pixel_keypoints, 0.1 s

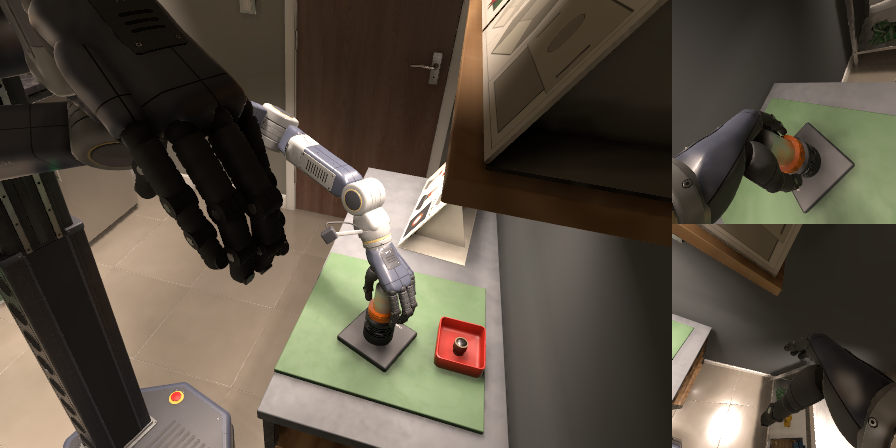R -91 -9 294, -7 81 59, 84 36 -40, 96, tips 15 -12 123, 21 106 124, 4 106 125, -13 107 122, -28 104 102. L 95 174 893, -6 80 59, -58 -51 63, 66, tips 15 -6 124, 21 -88 126, 4 -87 125, -12 -88 122, -27 -90 109. Base. Camera 1592, 6 -81 -59

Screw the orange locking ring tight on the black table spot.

R341195502 L552558501526607493564638510t500500500i500500500m500499500r500500500l500500500 B500500500
